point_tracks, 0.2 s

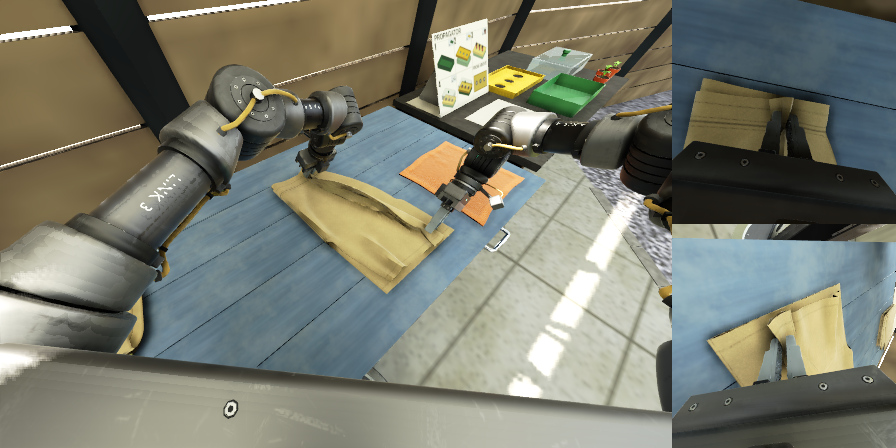R 257 11 605, -50 81 31, -58 -4 -81, 9. L -91 -171 744, -34 29 89, 77 -46 45, 10. Base. Head 5 52. Camera 1312, 0 -62 -79
0: (460.2, 189.2, 0.567)
1: (431.3, 227.3, 0.616)
2: (428.8, 226.9, 0.593)
10: (317.7, 150.7, 0.637)
11: (311.4, 169.9, 0.751)
12: (303.9, 173.2, 0.737)
base: (0.000, 0.000, 0.000)
head: (0.087, 0.908)

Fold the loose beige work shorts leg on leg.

0: (460.6, 188.6, 0.566)
1: (432.0, 226.9, 0.619)
2: (428.6, 226.4, 0.588)
10: (317.7, 150.8, 0.637)
11: (312.8, 169.4, 0.753)
12: (302.5, 173.8, 0.735)
